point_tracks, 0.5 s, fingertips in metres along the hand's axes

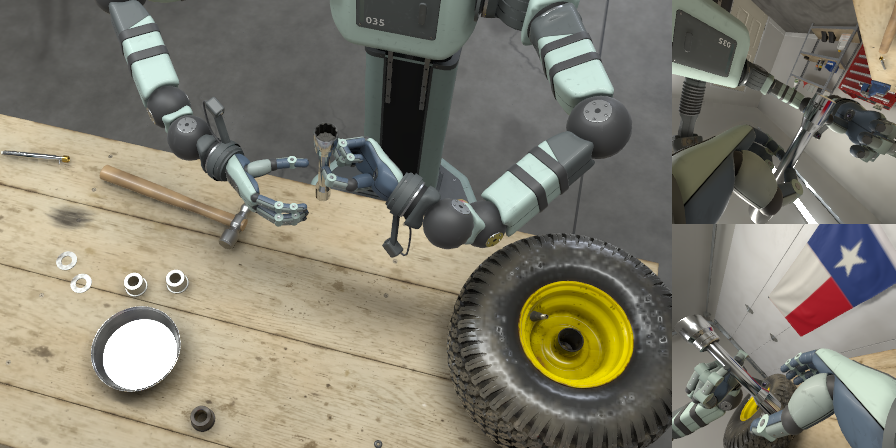R -52 -56 1144, 100 -1 -3, 0 89 -46, 65, tips 13 0 105, 18 78 105, 3 78 105, -10 79 102. L -24 -88 1086, -96 -5 -27, 9 87 -48, 3, tips 15 -27 90, 15 -49 92, 5 -38 53, -9 -36 47. Camera 1271, -2 -48 -88
0: (218.8, 186.2, 1.147)
1: (300.2, 160.6, 1.163)
2: (298.8, 210.4, 1.124)
3 thumb: (0.013, 0.000, 0.105)
4 index: (0.018, 0.078, 0.105)
5 middle: (0.003, 0.078, 0.105)
6 ring: (-0.010, 0.079, 0.102)
10: (397.9, 166.6, 1.118)
11: (318.2, 167.3, 1.080)
12: (317.0, 153.4, 1.092)
13 thumb: (0.015, -0.027, 0.090)
14 index: (0.015, -0.049, 0.092)
15 middle: (0.005, -0.038, 0.053)
16 ring: (-0.009, -0.036, 0.047)

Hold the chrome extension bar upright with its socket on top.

0: (218.3, 185.8, 1.147)
1: (299.8, 160.2, 1.163)
2: (298.3, 210.0, 1.123)
3 thumb: (0.013, 0.001, 0.104)
10: (397.4, 166.7, 1.118)
11: (317.6, 166.7, 1.081)
12: (316.5, 154.7, 1.090)
13 thumb: (0.017, -0.045, 0.080)
14 index: (0.019, -0.031, 0.079)
